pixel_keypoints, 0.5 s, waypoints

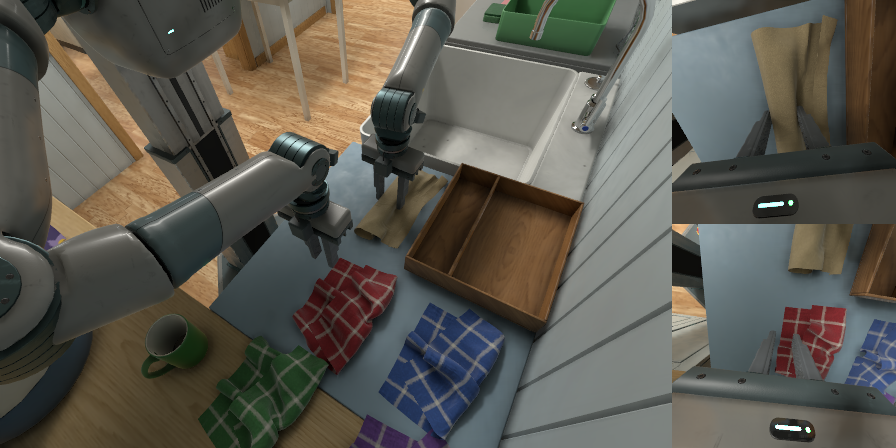R -23 64 680, 11 58 81, 83 39 -40, 31. L 136 -64 839, 11 58 81, 80 43 -42, 47. Base. Camera 669, -11 -58 -81

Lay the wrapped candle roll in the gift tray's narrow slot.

R478494500 L555400478565461482544447479 B500500500
